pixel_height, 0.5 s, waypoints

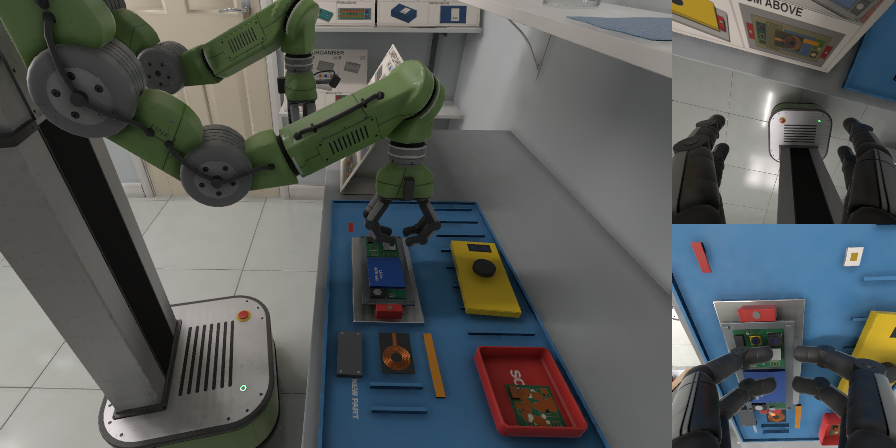R 114 410 500, 0 98 -18, 100 0 -2, 18, tips 18 -18 130, 18 17 130, -18 16 130, -18 -16 130. L -78 340 814, 0 100 0, 20 0 -98, 126, tips 18 74 147, 18 -74 147, -18 -74 147, -18 74 147. Base. Camera 465, 0 59 80, 100 0 0

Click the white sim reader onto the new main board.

R427227027515500500499t500501500i500500501m500501501r500499501 L302135125 B500500500
